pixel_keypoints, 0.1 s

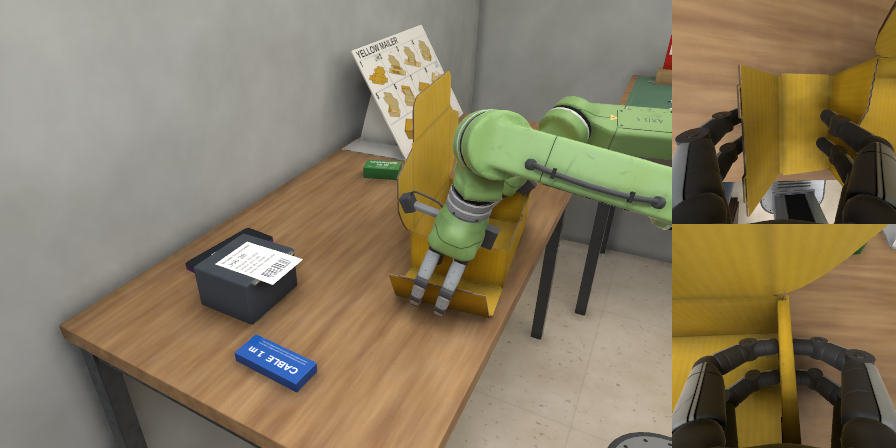R 266 -40 1052, -52 51 68, 47 -49 73, 5, tips 19 -10 128, 18 11 129, -18 10 129, -18 -11 128. L 157 88 785, -12 73 67, 46 -56 69, 80, tips 19 48 147, 18 -48 147, -18 -48 146, -18 48 146. Base. Camera 512, -5 -87 -48

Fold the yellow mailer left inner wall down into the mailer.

R674425503628478505630471501t499510494i499484490m499485491r499514491 L625505526615556525593621525t500500500i500500500m500500500r500500500 B500500500
